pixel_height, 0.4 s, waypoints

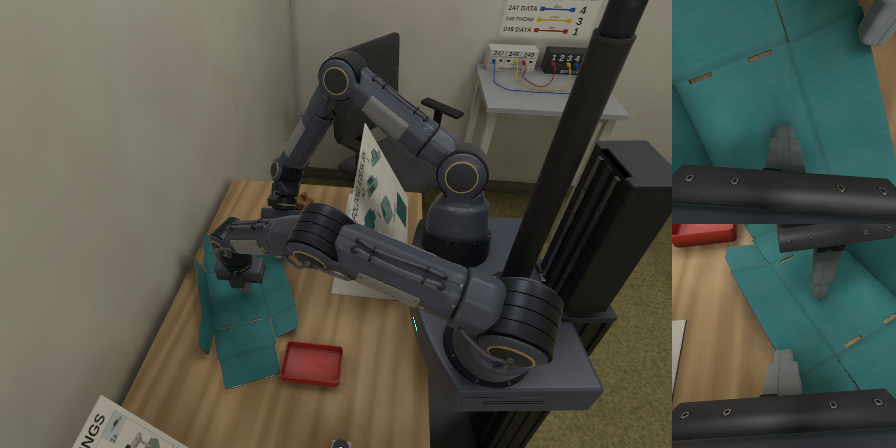R -152 863 833, -9 78 -62, -99 0 14, 0. L -228 888 730, 1 99 16, 99 1 -11, 0. Base. Camera 904, 0 67 74, 100 0 0

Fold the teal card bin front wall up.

R271241055500500500500 L249290005501500499501 B500500500
